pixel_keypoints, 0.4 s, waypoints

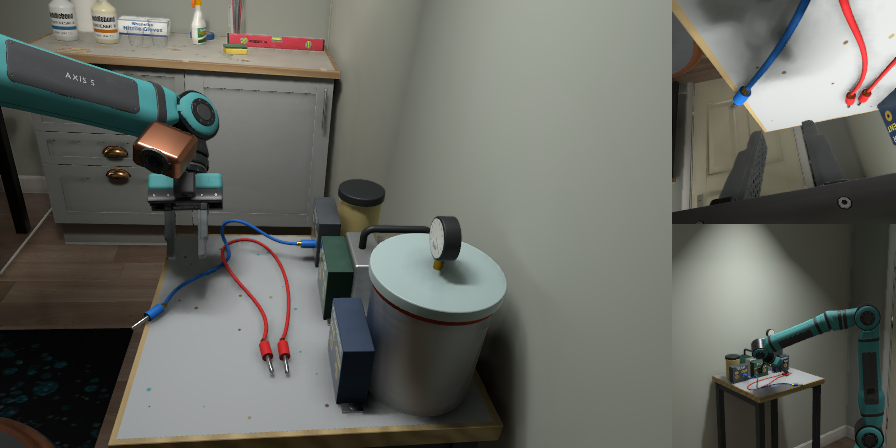R -231 41 755, 9 95 -29, 98 -3 21, 34. Camera 517, 9 -87 -49

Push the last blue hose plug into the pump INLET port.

R342480477303586485337595463
